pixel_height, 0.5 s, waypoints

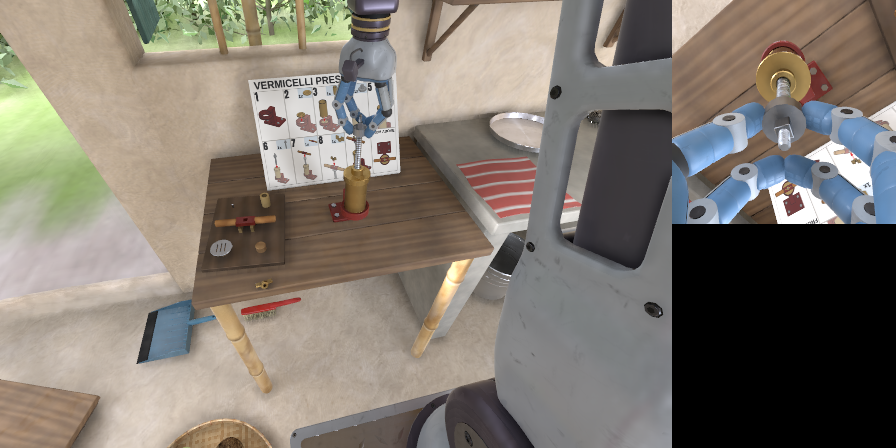R 52 278 538, 0 100 1, -92 -1 39, 19, tips 19 -17 146, 18 18 146, -18 5 142, -18 -5 142. Camera 568, 0 72 70, 100 0 0

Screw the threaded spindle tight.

R368127290499632501485t500513495i500478491m500492496r500508496
